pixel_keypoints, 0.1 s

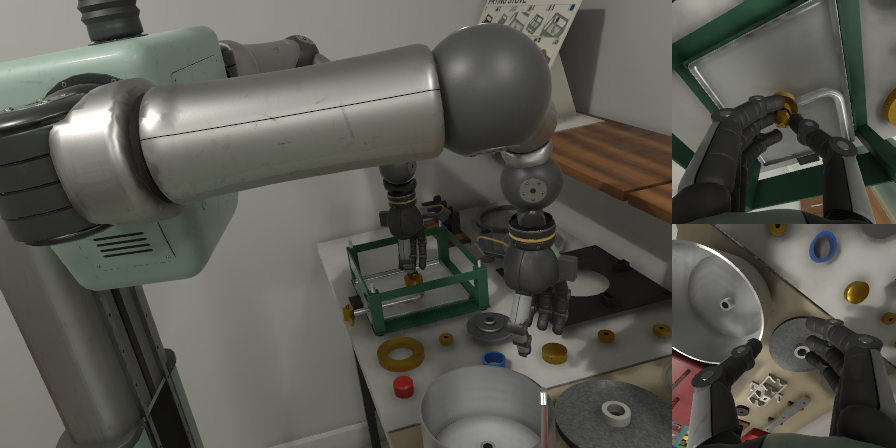R 288 157 784, 15 91 38, 63 -38 67, 49, tips 0 -35 145, 23 32 146, 0 33 146, -23 33 147. L 167 92 1192, 17 91 38, -28 42 -86, 13, tips 0 14 145, 23 -9 145, 0 -17 148, -23 -8 145. Base. Camera 1448, -17 -91 -38

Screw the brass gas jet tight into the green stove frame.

R694550500687677502703642498t500499500i500500500m500500500r500500500 L567486502573566499574554505t500500500i500498500m500499500r500498500 B500500500
